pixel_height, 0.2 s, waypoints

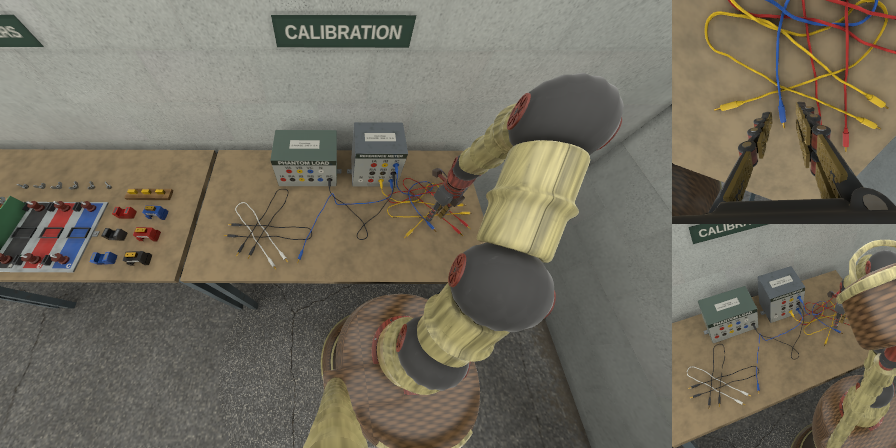R 383 847 490, 0 100 0, 86 0 51, 34. Base. Camera 926, 0 88 47, 100 0 0

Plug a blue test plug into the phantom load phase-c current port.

R433214072500498500500 B500500500
